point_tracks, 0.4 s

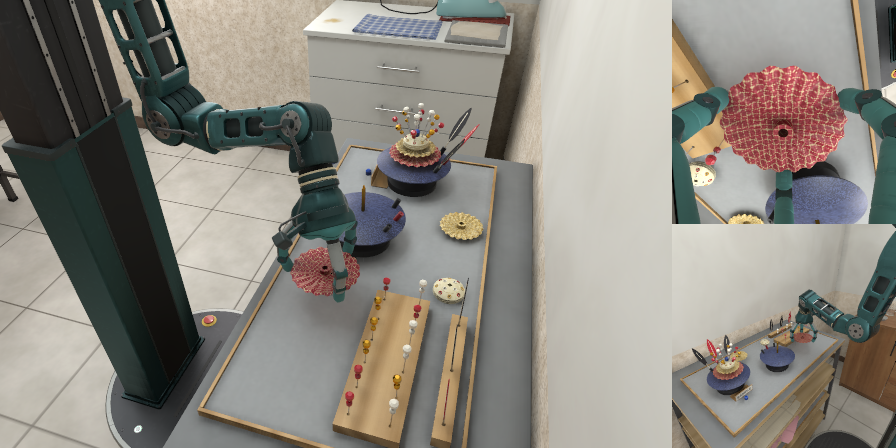R -19 73 827, 1 78 62, -36 -58 73, 108, tips 0 -63 153, 53 31 153, -53 31 153. Base. Camera 675, -1 -78 -63
0: (321.9, 209.4, 0.752)
1: (337.8, 292.3, 0.781)
2: (311.4, 243.3, 0.874)
3: (0.000, -0.063, 0.153)
4: (0.053, 0.031, 0.153)
5: (-0.053, 0.031, 0.153)
base: (0.000, 0.000, 0.000)

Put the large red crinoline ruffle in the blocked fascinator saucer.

0: (344.1, 148.0, 0.780)
1: (355.2, 227.8, 0.814)
2: (333.4, 190.7, 0.897)
3: (0.000, -0.059, 0.154)
4: (0.042, 0.024, 0.153)
5: (-0.042, 0.024, 0.153)
